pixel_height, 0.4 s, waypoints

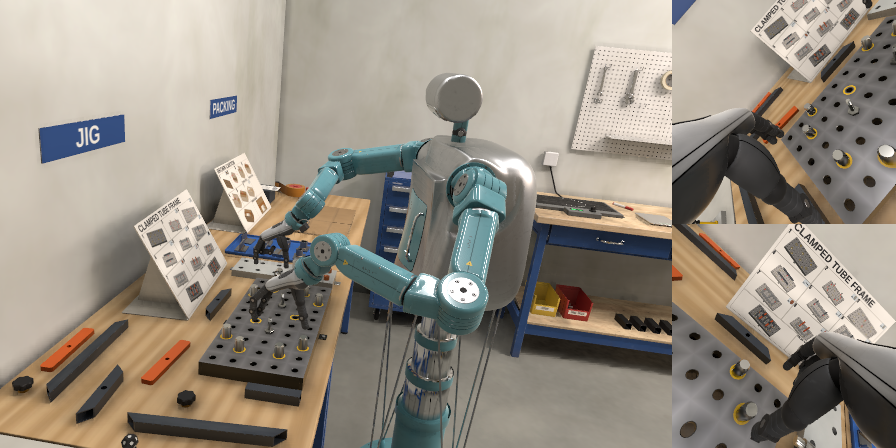R -144 604 1445, -1 100 -3, -99 0 12, 55, tips 15 -2 125, 15 92 126, 6 44 74. L -71 565 1028, 0 100 0, 96 0 -29, 96, tips 15 12 123, 21 -106 124, 4 -106 125. Base. Camera 733, 3 30 95, 100 -10 0

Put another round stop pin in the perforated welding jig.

R272259120482501505474t500519500i500482500m500499501 L280317168
